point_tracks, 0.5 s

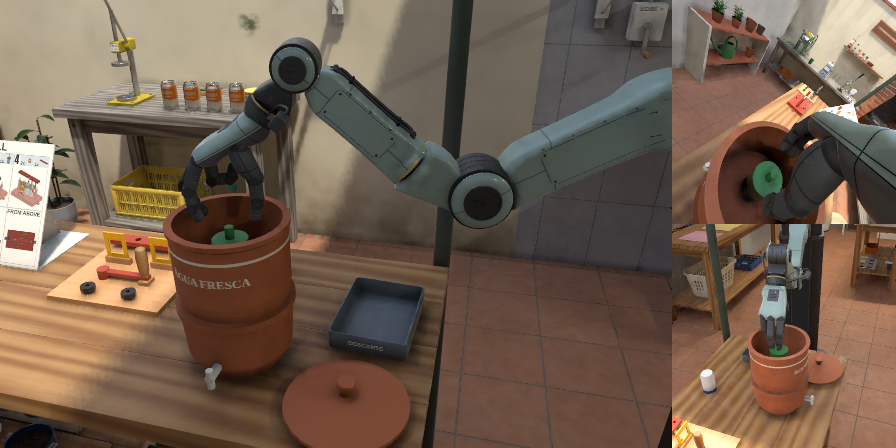R -179 -22 911, 2 89 45, -100 -3 9, 72, tips 20 10 149, 30 101 150, 8 101 150, -14 49 79. Camera 681, -1 -89 -45
0: (217.8, 139.1, 0.856)
1: (253.5, 210.0, 0.907)
2: (198.7, 208.6, 0.915)
3: (0.020, 0.010, 0.149)
4: (0.030, 0.101, 0.150)
5: (0.008, 0.101, 0.150)
6: (-0.014, 0.049, 0.079)

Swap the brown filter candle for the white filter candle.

0: (221.3, 173.1, 0.882)
1: (251.5, 240.1, 0.933)
2: (206.6, 238.7, 0.939)
3: (0.019, 0.017, 0.149)
4: (0.030, 0.092, 0.150)
5: (0.008, 0.093, 0.150)
6: (-0.013, 0.049, 0.079)
